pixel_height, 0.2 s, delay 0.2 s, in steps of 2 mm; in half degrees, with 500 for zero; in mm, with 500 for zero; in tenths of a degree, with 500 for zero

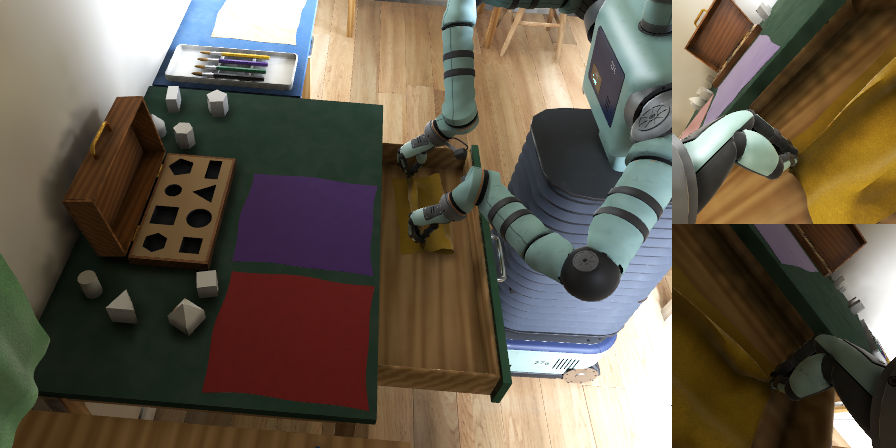R 229 982 1011, 1 100 1, -100 1 -3, 0, tips 13 32 104, 18 39 104, 3 36 104. L 235 983 805, 1 100 0, 100 -1 3, 0, tips 12 -31 103, 18 -38 104, 4 -33 102. Base. Camera 1728, 4 76 65, 100 -5 0

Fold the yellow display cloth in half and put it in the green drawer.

R407172372499500502500t506540474i495472481m502487491 L417237372499500501500t506463476i495527481m501509494
